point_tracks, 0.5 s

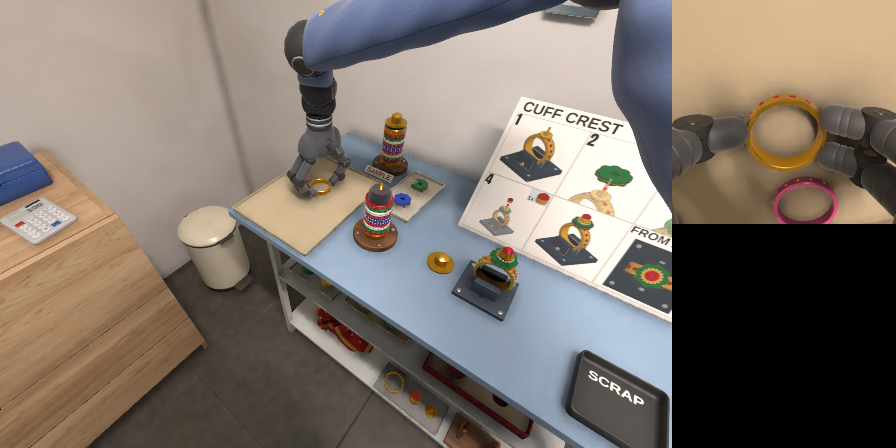R -40 -101 831, -1 71 70, -83 38 -40, 49, tips 0 -37 163, 15 34 163, -15 36 164. Camera 531, 0 -71 -71
0: (319.1, 146.6, 0.746)
1: (331.0, 181.6, 0.845)
2: (309.3, 190.2, 0.817)
3: (0.000, -0.037, 0.163)
4: (0.015, 0.034, 0.163)
5: (-0.015, 0.036, 0.164)

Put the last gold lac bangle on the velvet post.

0: (318.9, 140.1, 0.734)
1: (328.7, 177.3, 0.830)
2: (311.5, 183.9, 0.808)
3: (0.000, -0.018, 0.154)
4: (0.015, 0.019, 0.156)
5: (-0.015, 0.019, 0.157)
